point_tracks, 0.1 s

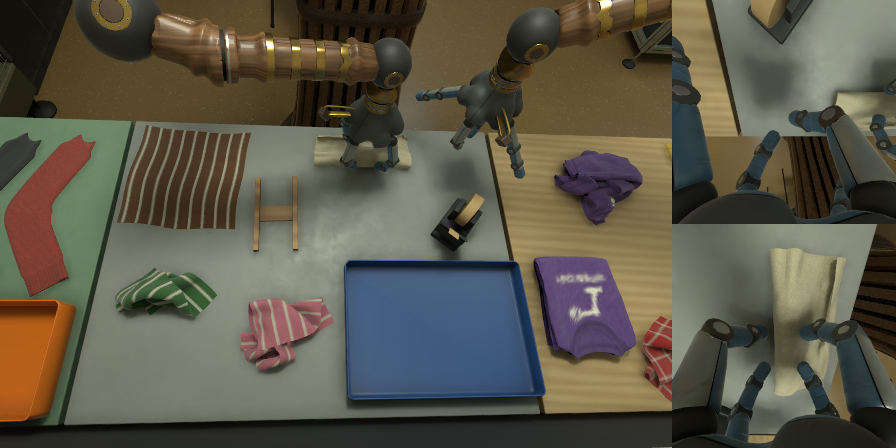R 74 -177 893, -7 38 92, 69 -65 31, 68, tips 0 -44 179, 43 0 179, 0 43 179, -44 0 179. L 308 -205 851, -6 37 93, -70 64 -31, 26, tips 0 23 179, 146 0 157, 0 -23 179, -146 0 158. Base. Camera 800, 7 -37 -93
0: (372.5, 121.3, 0.782)
1: (352.7, 162.5, 0.879)
2: (376.2, 141.8, 0.906)
3: (0.000, -0.044, 0.179)
4: (0.043, 0.000, 0.179)
5: (0.000, 0.043, 0.179)
6: (-0.044, 0.000, 0.179)
10: (487.5, 102.3, 0.740)
11: (458.6, 142.3, 0.844)
12: (470.0, 131.3, 0.858)
13: (0.000, 0.023, 0.179)
14: (0.146, 0.000, 0.157)
15: (0.000, -0.023, 0.179)
16: (-0.146, 0.000, 0.158)
base: (0.000, 0.000, 0.000)

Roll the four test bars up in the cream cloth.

0: (371.6, 123.2, 0.789)
1: (352.0, 164.0, 0.886)
2: (375.4, 143.3, 0.914)
3: (0.000, -0.044, 0.178)
5: (0.000, 0.044, 0.179)
